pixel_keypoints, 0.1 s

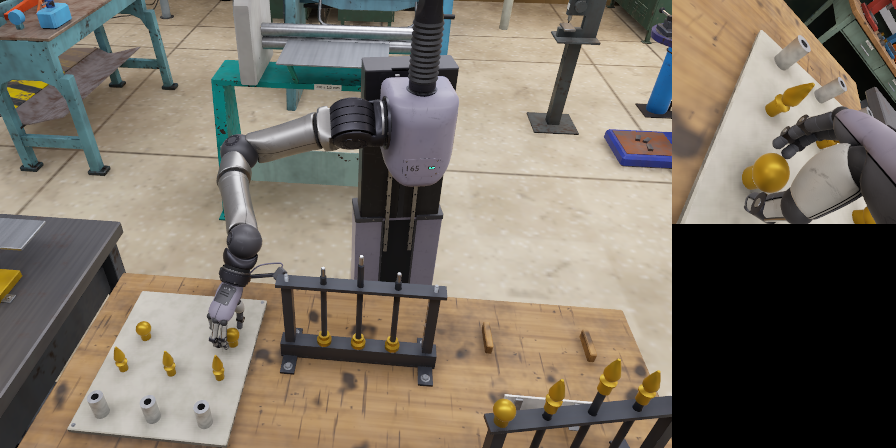R -219 231 1125, 0 79 61, -46 54 -70, 44, tips 13 11 105, 20 67 106, 6 68 106, -8 34 55. Base. Camera 906, 0 -79 -61

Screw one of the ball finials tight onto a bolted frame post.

R388602500403648498387677502t500504500i500495500m500495500r500500500
